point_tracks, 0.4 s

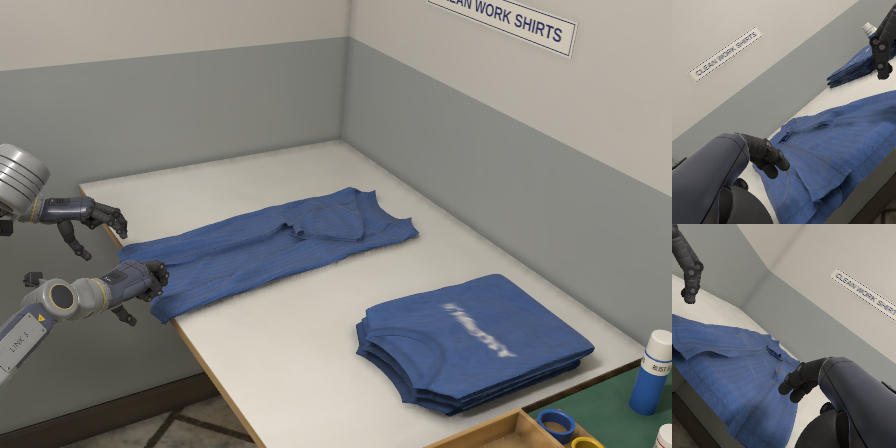R -351 139 1483, 27 52 81, 50 -80 34, 74, tips 14 2 124, 24 92 125, 6 92 125, -10 40 66, -22 39 60. L -474 39 1649, 51 70 51, -84 54 10, 74, tips 15 -2 124, 24 -91 126, 6 -92 125, -10 -40 66, -21 -39 60. Base. Camera 1692, 7 -88 -47
0: (111.8, 267.7, 1.385)
1: (129.1, 320.0, 1.467)
2: (158.9, 277.3, 1.499)
3: (0.014, 0.002, 0.124)
4: (0.024, 0.092, 0.125)
5: (0.006, 0.092, 0.125)
6: (-0.010, 0.040, 0.066)
7: (-0.022, 0.039, 0.060)
10: (63.1, 200.2, 1.588)
11: (84.2, 254.3, 1.654)
12: (121.7, 229.6, 1.644)
13: (0.015, -0.002, 0.124)
14: (0.024, -0.091, 0.126)
15: (0.006, -0.092, 0.125)
16: (-0.010, -0.040, 0.066)
17: (-0.021, -0.039, 0.060)
base: (0.000, 0.000, 0.000)

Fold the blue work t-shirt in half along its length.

0: (112.6, 274.7, 1.391)
1: (132.5, 323.8, 1.477)
2: (160.8, 280.1, 1.505)
3: (0.015, 0.002, 0.124)
6: (-0.010, 0.040, 0.065)
7: (-0.021, 0.039, 0.060)
10: (64.2, 206.1, 1.597)
11: (88.7, 258.6, 1.664)
12: (124.3, 232.3, 1.651)
14: (0.024, -0.092, 0.126)
16: (-0.010, -0.040, 0.065)
17: (-0.022, -0.040, 0.059)
